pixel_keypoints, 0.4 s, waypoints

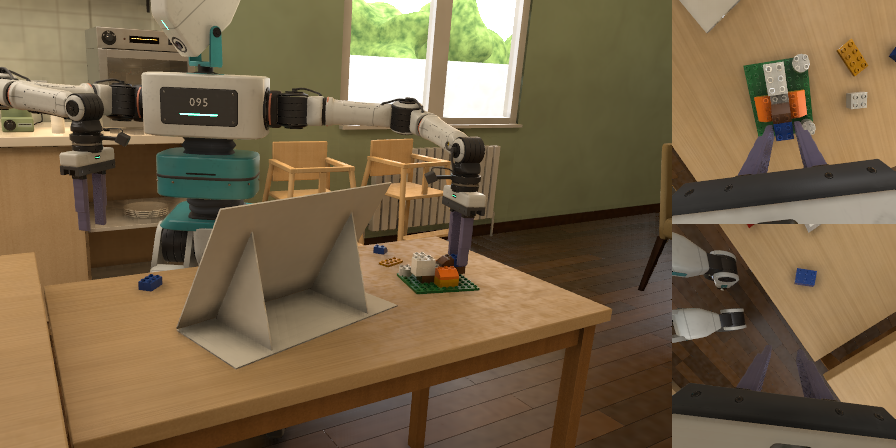R -558 -4 1317, -4 97 26, -25 24 -94, 46. L 294 80 1387, -4 97 25, -26 -25 93, 39. Base. Camera 482, 4 -97 -26

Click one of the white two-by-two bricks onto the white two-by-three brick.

R254419500 L624472499614538501626551496 B500500500
